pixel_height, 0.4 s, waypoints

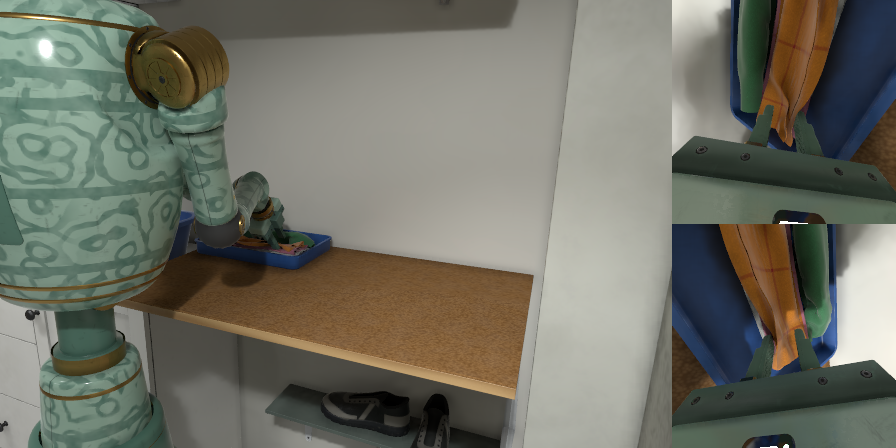R -158 389 1320, 25 79 56, 34 -61 71, 30. L -309 390 1388, 26 79 56, -34 62 -71, 30. Base. Camera 440, 0 25 97, 100 -1 0

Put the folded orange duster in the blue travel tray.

R276239051500500500500 L228232050500500500500 B500500500
